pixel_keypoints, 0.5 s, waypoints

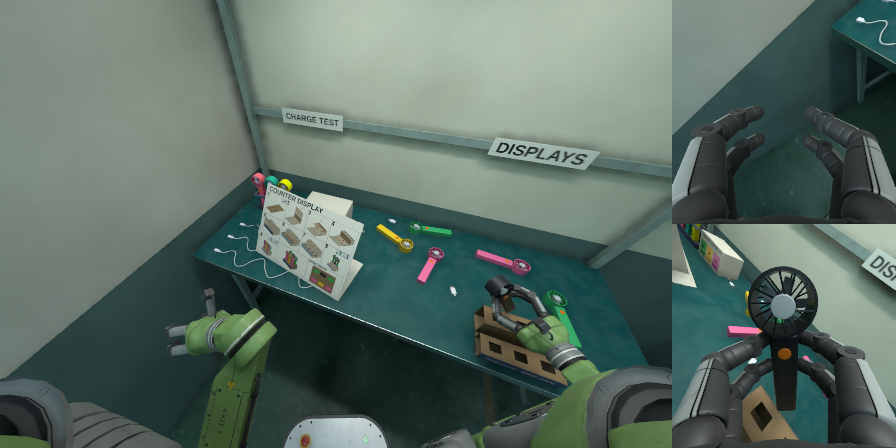R 456 197 612, -17 -52 84, 77 -60 -22, 23, tips 19 -19 145, 18 20 146, -18 20 146, -18 -19 146. L -344 251 534, -77 22 59, 60 -4 80, 45, tips 18 30 147, 18 -31 147, -18 -31 147, -18 31 147. Base. Camera 764, 0 -71 -70

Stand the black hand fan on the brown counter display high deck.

R733713457707633427720637432t500531483i500455472m500457473r500544472 L378661500370648500340665500t500500500i500500500m500500500r500500500 B500500500
